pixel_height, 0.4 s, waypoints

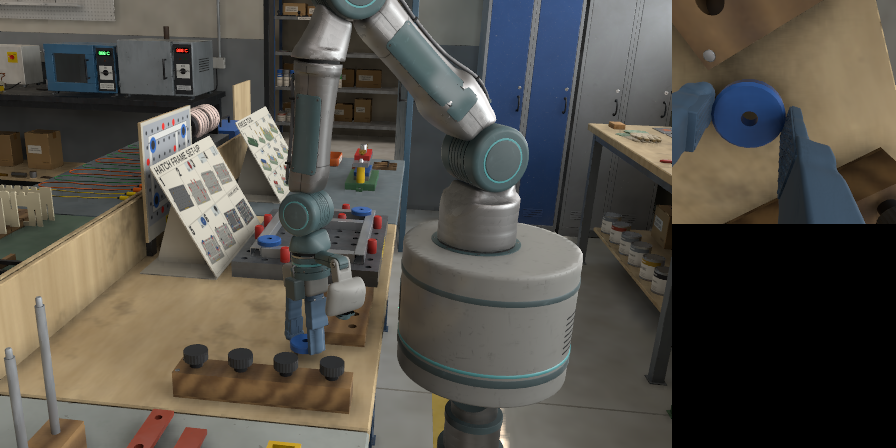R -24 566 1036, 7 99 -10, 60 -12 -79, 58. Base. Camera 598, 1 31 95, 100 -2 0

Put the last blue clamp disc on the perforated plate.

R312295109500500500489 B500500500
